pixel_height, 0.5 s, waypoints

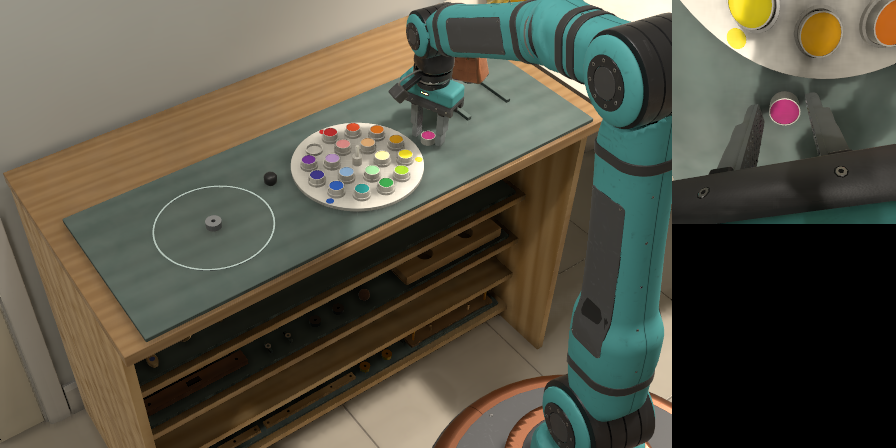R 158 1094 1392, 0 100 0, -80 0 59, 40. Camera 1123, -1 69 72, 100 2 0

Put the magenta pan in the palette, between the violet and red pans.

R428133029500500500479
